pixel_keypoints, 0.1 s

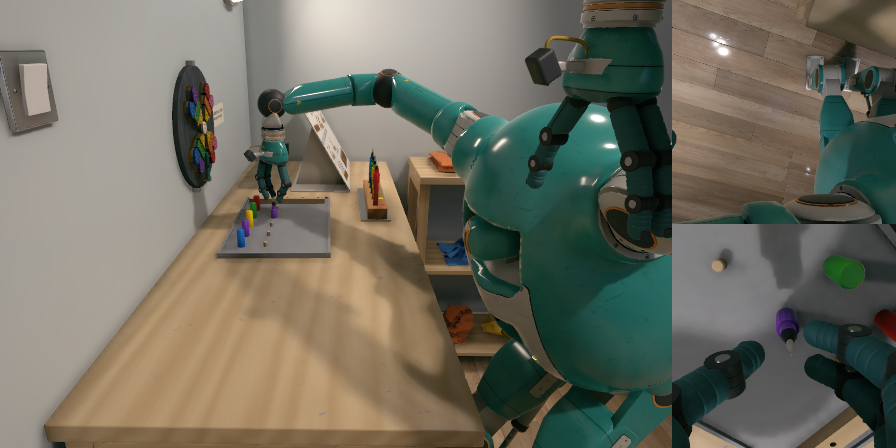R -162 -77 1255, -3 92 39, -71 -29 64, 23, tips 0 -20 145, 12 20 146, -12 20 147. L 237 -28 452, 0 94 35, -25 -34 91, 126, tips 0 75 145, 12 -74 147, -12 -74 147. Base. Camera 441, 0 -94 -35

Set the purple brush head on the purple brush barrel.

R437388500444459498432452502t500498500i500501500m500501500 L773256500 B500500500
